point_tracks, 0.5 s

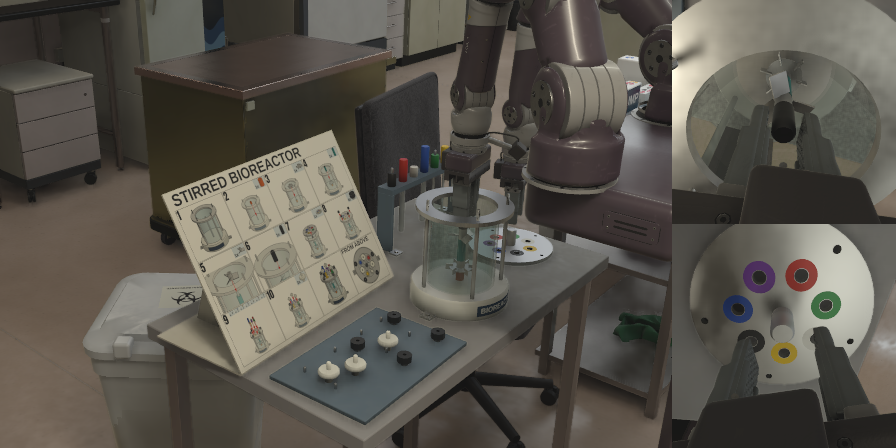R 379 -22 1820, 0 92 40, 39 -37 85, 45. L 238 -22 1569, 0 91 40, 54 -34 77, 24. Base. Camera 782, 0 -92 -40
0: (516.8, 159.4, 1.773)
1: (508.9, 217.9, 1.793)
2: (515.2, 207.2, 1.847)
10: (468.0, 149.1, 1.520)
11: (468.7, 206.9, 1.586)
12: (458.6, 214.8, 1.552)
base: (0.000, 0.000, 0.000)

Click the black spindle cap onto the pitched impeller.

0: (517.0, 159.4, 1.772)
1: (509.1, 217.9, 1.792)
2: (515.4, 207.2, 1.847)
10: (468.6, 142.0, 1.515)
11: (469.3, 200.3, 1.580)
12: (459.2, 208.1, 1.546)
